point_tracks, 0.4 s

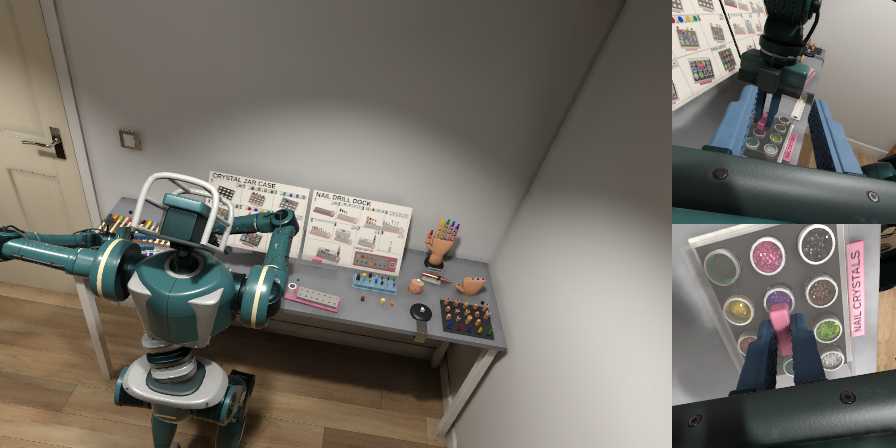R -495 171 1777, -15 76 63, -9 62 -78, 13. L -661 64 1645, 98 2 21, 15 64 -76, 44. Base. Camera 1369, 16 -76 -63
0: (206.4, 244.3, 1.702)
1: (208.4, 264.2, 1.790)
2: (205.8, 270.1, 1.764)
10: (114.4, 240.5, 1.620)
11: (149.1, 247.0, 1.621)
12: (151.9, 235.1, 1.669)
base: (0.000, 0.000, 0.000)

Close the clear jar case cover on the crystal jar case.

0: (206.2, 242.8, 1.698)
1: (207.7, 263.9, 1.780)
2: (206.1, 267.5, 1.765)
10: (114.5, 240.3, 1.621)
11: (149.2, 246.7, 1.622)
12: (151.9, 234.9, 1.670)
